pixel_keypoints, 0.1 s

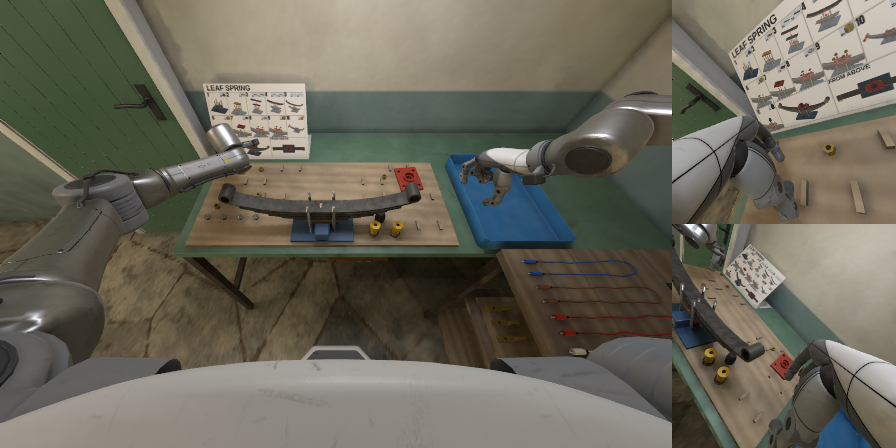R 347 -82 561, 0 56 83, -35 -77 53, 38, tips 13 13 128, 16 89 129, 7 47 80, -11 43 72. L -376 -225 891, -2 54 84, 50 73 -46, 17, tips 16 -27 122, 17 -74 124, 7 -47 80, -11 -43 72. Base. Head 0 55. Camera 690, 0 -57 -82

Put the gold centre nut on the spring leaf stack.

R668391498646464494629437501t500500500i500500500m500500500r500500500 L395379508408421508405412507t500500500i500500500m500499500r500501499 B500500500
